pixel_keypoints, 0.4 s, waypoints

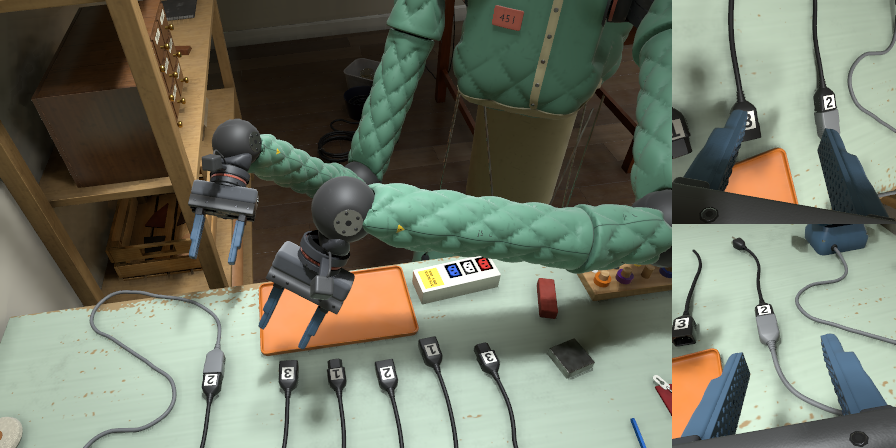R -208 51 910, -14 95 -29, -99 -16 -4, 54. L -74 154 787, -41 83 37, -89 -45 2, 54. Camera 799, -6 -71 -70

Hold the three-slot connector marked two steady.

R382542455398651473351647467 L368612546344700556392703569
